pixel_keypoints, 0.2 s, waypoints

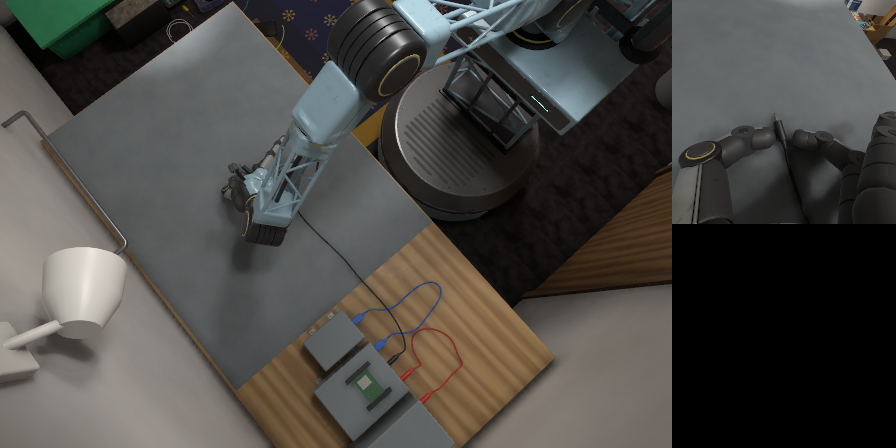R -229 -141 1246, -26 -53 81, 87 -49 -4, 20, tips 0 -23 157, 30 122 160, 0 21 160, -30 125 157. Camera 1207, 0 -20 -98

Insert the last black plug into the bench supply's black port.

R418452504405427504421413504t500500500i500503496m500500500r500500500
